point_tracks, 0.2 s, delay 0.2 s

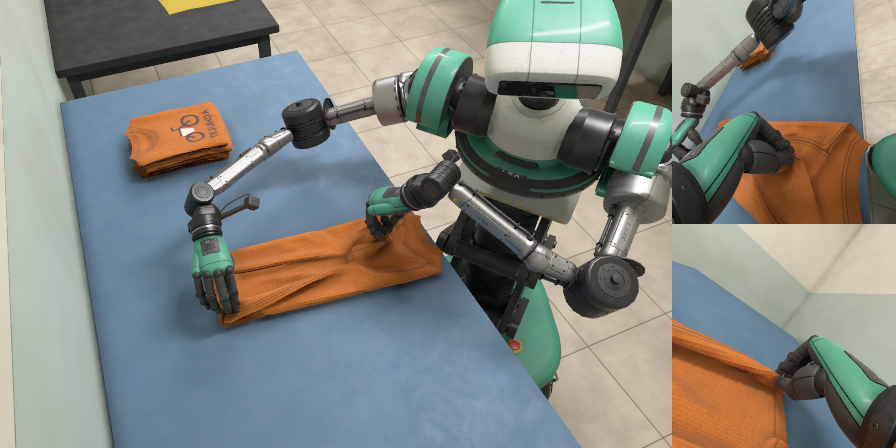R -200 155 1102, 19 95 26, 23 21 -95, 0, tips 15 41 125, 21 54 126, 5 50 126, -13 47 122, -28 49 109. L 108 4 1222, 0 68 73, 86 38 -35, 0, tips 15 -41 125, 22 -52 126, 4 -49 126, -12 -47 122, -28 -49 109. Base. Camera 1753, 0 -68 -73
0: (216.1, 245.3, 1.072)
1: (230.9, 302.0, 1.112)
2: (231.4, 305.6, 1.093)
3: (0.015, 0.041, 0.125)
4: (0.021, 0.054, 0.126)
5: (0.005, 0.050, 0.126)
6: (-0.013, 0.047, 0.122)
7: (-0.028, 0.049, 0.109)
10: (389.4, 184.1, 1.134)
11: (389.7, 226.8, 1.218)
12: (381.4, 223.3, 1.225)
13: (0.015, -0.041, 0.125)
14: (0.022, -0.052, 0.126)
15: (0.004, -0.049, 0.126)
16: (-0.012, -0.047, 0.122)
17: (-0.028, -0.049, 0.109)
base: (0.000, 0.000, 0.000)

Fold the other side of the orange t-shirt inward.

0: (216.4, 247.5, 1.074)
1: (230.4, 302.7, 1.120)
2: (231.1, 306.7, 1.101)
3: (0.021, 0.084, 0.099)
4: (0.019, 0.028, 0.113)
5: (0.005, 0.036, 0.118)
6: (-0.013, 0.048, 0.122)
10: (383.8, 184.2, 1.148)
11: (384.8, 226.2, 1.233)
12: (376.4, 223.0, 1.240)
13: (0.022, -0.085, 0.099)
14: (0.018, -0.026, 0.113)
15: (0.005, -0.036, 0.118)
17: (-0.027, -0.049, 0.109)
